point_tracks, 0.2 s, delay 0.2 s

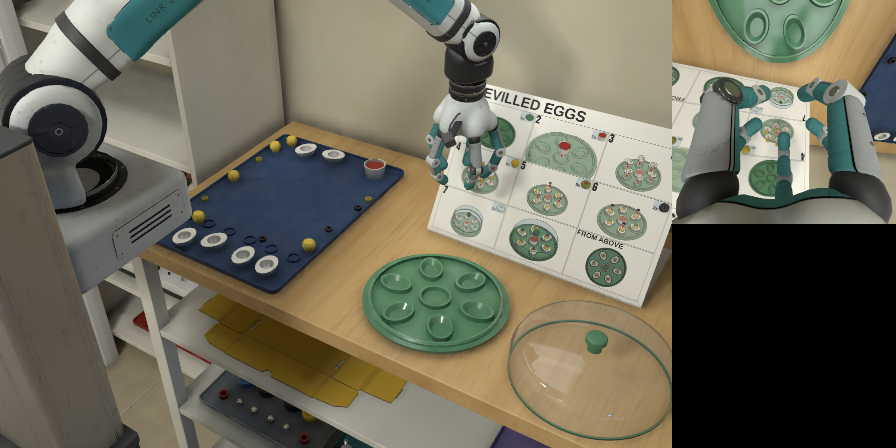R 222 -95 1285, 5 79 61, -21 -59 78, 60, tips 0 -38 147, 36 -12 147, 22 31 146, -22 30 147, -36 -12 147. Base. Camera 867, -4 -81 -58
0: (464.7, 108.8, 1.212)
1: (468.5, 181.3, 1.254)
2: (452.8, 157.2, 1.316)
3: (0.000, -0.038, 0.147)
4: (0.036, -0.012, 0.147)
5: (0.022, 0.031, 0.146)
6: (-0.022, 0.030, 0.147)
7: (-0.036, -0.012, 0.147)
base: (0.000, 0.000, 0.000)

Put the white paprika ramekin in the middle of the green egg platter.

0: (430.3, 88.8, 1.288)
1: (437.5, 157.0, 1.334)
2: (418.6, 135.8, 1.393)
4: (0.036, -0.012, 0.146)
5: (0.023, 0.031, 0.146)
